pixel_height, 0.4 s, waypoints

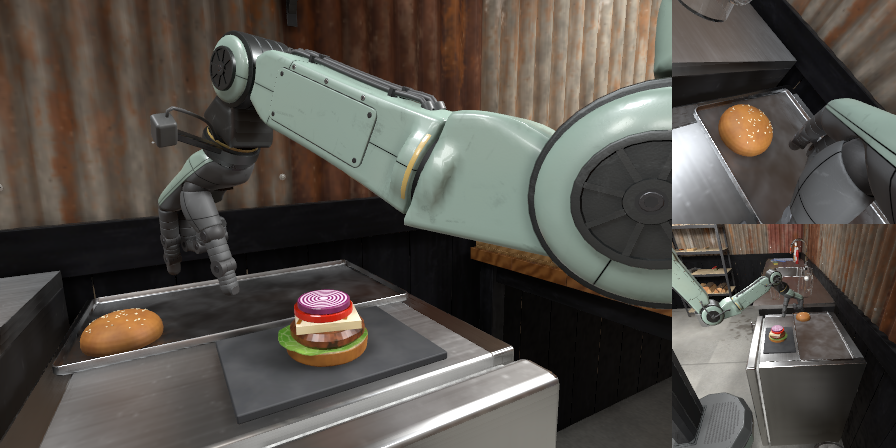R -187 135 472, 0 100 2, -77 -1 64, 82, tips 19 -12 148, 19 125 148, 8 53 90, -13 48 80. Camera 240, -1 16 99, 100 4 0

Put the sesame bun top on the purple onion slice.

R146284085498469500499t500501500i500500500m500500499r500500500
